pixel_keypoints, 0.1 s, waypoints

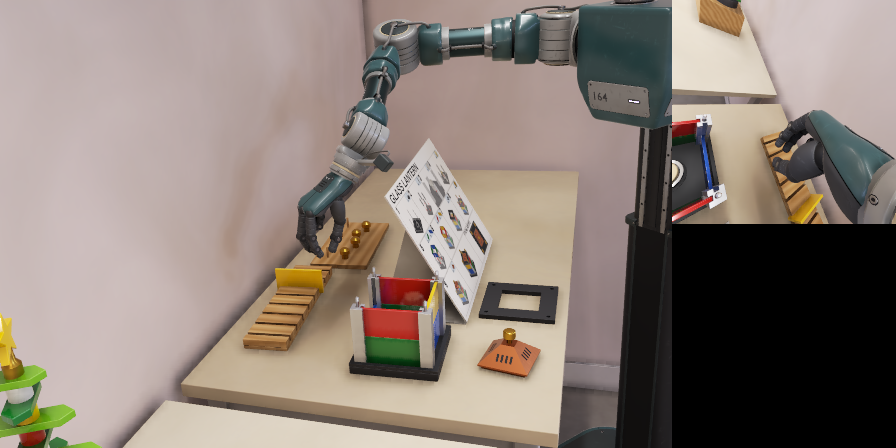R -21 44 1332, 6 94 35, -90 21 -40, 14, tips 15 33 124, 23 62 126, 6 61 125, -10 40 66, -21 39 60. Base. Camera 714, -9 -93 -36

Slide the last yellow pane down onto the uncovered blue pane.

R463426557476508560462517551t500499500i500500499m500500500r500501499l500500500 B501501500
